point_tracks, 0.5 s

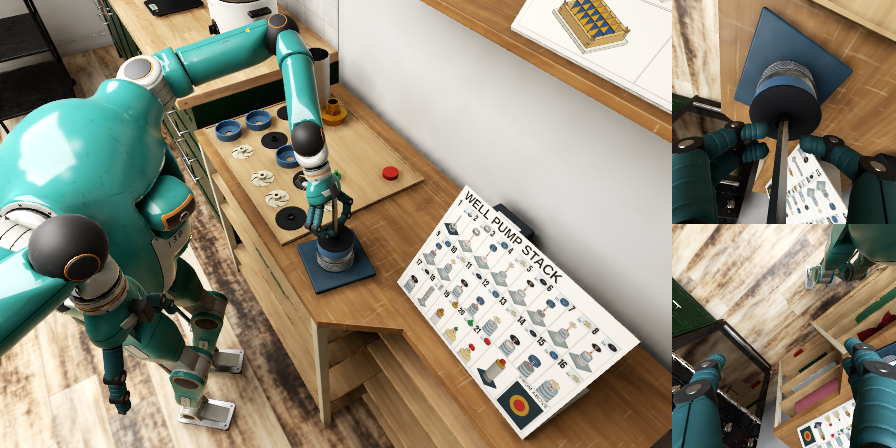R -273 181 635, 1 66 75, 10 -74 66, 126, tips 0 -75 146, 12 74 147, -12 74 147. L -1 14 1056, 25 82 52, 68 -53 51, 29, tips 0 24 130, 12 -22 130, -12 -22 131. Base. Camera 1730, -1 -66 -75
0: (111.3, 305.8, 0.545)
1: (121.9, 401.7, 0.586)
2: (161.9, 305.6, 0.683)
3: (0.000, -0.075, 0.146)
4: (0.012, 0.074, 0.147)
5: (-0.012, 0.074, 0.147)
10: (321.3, 185.2, 0.993)
11: (341.6, 223.3, 1.068)
12: (327.6, 234.4, 1.043)
13: (0.000, 0.024, 0.130)
14: (0.012, -0.022, 0.130)
15: (-0.012, -0.022, 0.131)
base: (0.000, 0.000, 0.000)

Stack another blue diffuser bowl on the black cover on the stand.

0: (111.4, 305.9, 0.545)
1: (121.9, 401.8, 0.587)
2: (162.0, 305.7, 0.683)
10: (321.5, 182.6, 0.986)
11: (341.9, 221.0, 1.062)
12: (327.7, 232.3, 1.036)
15: (-0.012, -0.023, 0.131)
